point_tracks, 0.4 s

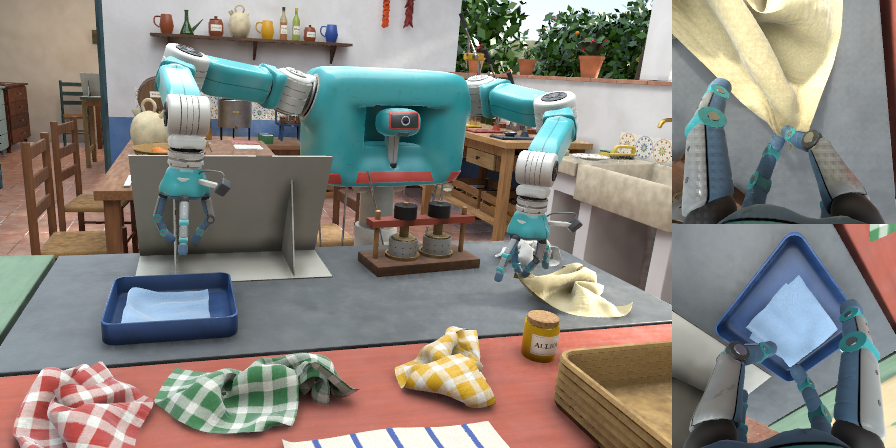R -272 22 1023, -10 96 26, -96 -3 -26, 26, tips 0 -20 123, 78 0 121, 0 19 123, -75 0 122. L 388 97 1191, -4 96 27, 56 24 -79, 0, tips 0 5 124, 75 0 122, 0 -7 126, -75 0 122. Base. Camera 452, 4 -96 -26
0: (184.5, 169.0, 0.992)
1: (195.3, 235.7, 1.029)
2: (168.8, 235.1, 1.017)
3: (0.000, -0.020, 0.123)
4: (0.078, 0.000, 0.121)
5: (0.000, 0.019, 0.123)
6: (-0.075, 0.000, 0.122)
10: (529.6, 213.6, 1.159)
11: (526.2, 271.1, 1.183)
12: (518.3, 268.1, 1.199)
13: (0.000, 0.005, 0.124)
14: (0.075, 0.000, 0.122)
15: (0.000, -0.007, 0.126)
16: (-0.075, 0.000, 0.122)
base: (0.000, 0.000, 0.000)

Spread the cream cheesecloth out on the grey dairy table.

0: (184.5, 169.0, 0.992)
1: (195.4, 235.7, 1.029)
2: (168.7, 235.0, 1.017)
3: (0.000, -0.020, 0.124)
5: (0.000, 0.020, 0.123)
10: (498.6, 209.9, 1.171)
11: (495.7, 267.0, 1.194)
12: (488.9, 264.1, 1.211)
13: (0.000, -0.027, 0.097)
14: (0.076, 0.000, 0.122)
15: (0.000, 0.038, 0.080)
